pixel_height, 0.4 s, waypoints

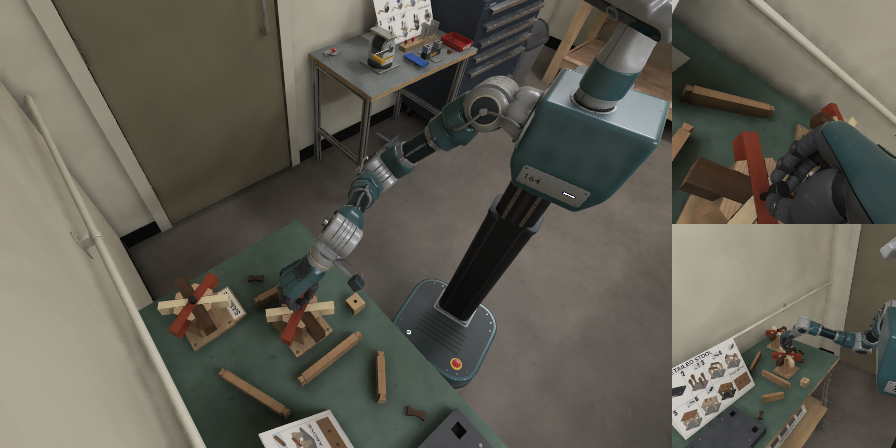R -64 810 390, -4 100 2, -87 -2 -49, 8, tips 16 34 124, 22 57 125, 3 57 125, -13 52 121, -28 54 109. Camera 978, 2 79 61, 100 -3 0

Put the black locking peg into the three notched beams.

R299303157500500500492t499515495i499494498m501491495l500501500
